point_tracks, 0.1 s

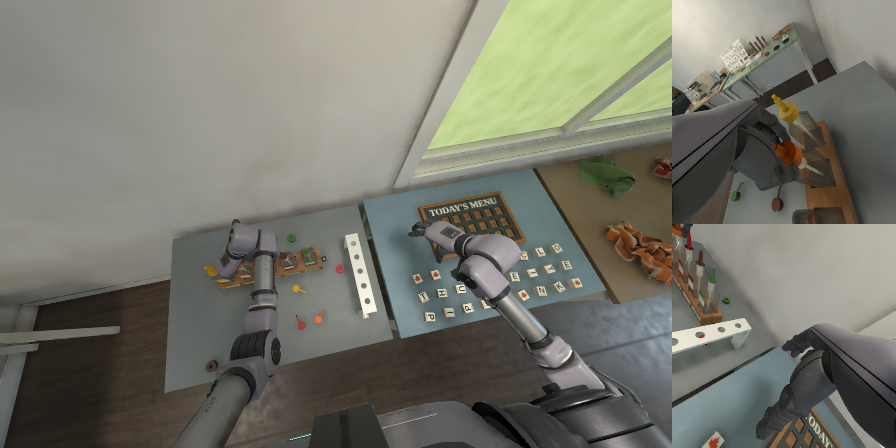R 285 69 721, 0 36 93, -60 -75 29, 96, tips 15 -12 123, 26 105 124, 5 106 125, -16 106 122, -40 102 103. L -369 148 835, 0 36 93, 86 -48 19, 30, tips 15 -25 124, 23 -70 125, 5 -69 125, -11 -40 62, -27 -38 57. Base. Camera 1789, 0 -36 -93
0: (441.4, 232.5, 0.610)
1: (438.3, 259.4, 0.705)
2: (412.2, 230.9, 0.738)
3: (0.015, -0.012, 0.123)
4: (0.026, 0.105, 0.124)
5: (0.005, 0.106, 0.125)
6: (-0.016, 0.106, 0.122)
7: (-0.040, 0.102, 0.103)
10: (218.6, 256.0, 0.723)
11: (240.7, 260.0, 0.839)
12: (227.9, 267.0, 0.830)
13: (0.015, -0.025, 0.124)
14: (0.023, -0.070, 0.125)
15: (0.005, -0.069, 0.125)
16: (-0.011, -0.040, 0.062)
17: (-0.027, -0.038, 0.057)
base: (0.000, 0.000, 0.000)

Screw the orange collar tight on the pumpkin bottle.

0: (441.4, 232.6, 0.610)
1: (438.3, 259.4, 0.705)
2: (412.2, 231.0, 0.738)
10: (218.7, 256.0, 0.724)
11: (239.1, 263.5, 0.836)
12: (229.7, 263.6, 0.835)
13: (0.016, -0.048, 0.117)
14: (0.022, -0.056, 0.122)
15: (0.005, -0.057, 0.121)
16: (-0.011, -0.040, 0.061)
17: (-0.027, -0.038, 0.055)
